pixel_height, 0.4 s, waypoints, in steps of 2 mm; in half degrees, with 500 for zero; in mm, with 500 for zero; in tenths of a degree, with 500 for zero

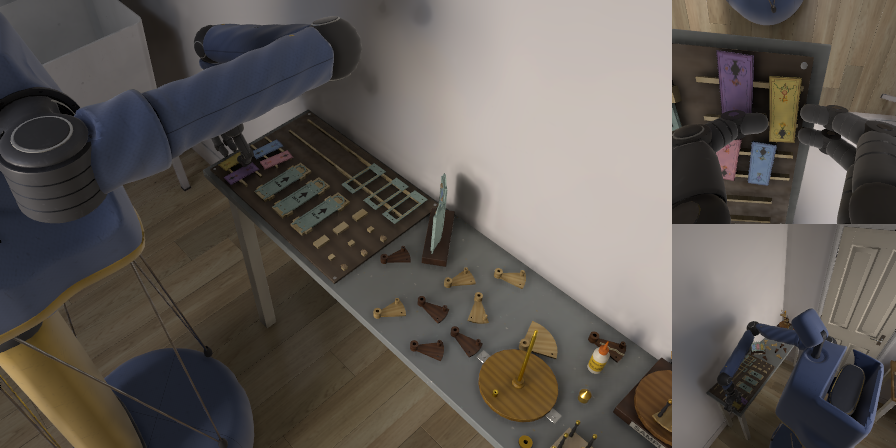R -349 1208 1326, 1 100 0, -67 1 74, 35, tips 0 -30 159, 15 28 160, -15 28 160. Base. Camera 2033, -4 75 66, 100 5 0

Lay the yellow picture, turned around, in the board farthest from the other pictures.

R235158409500500500496t500504500i500496500m500496500 B500500500
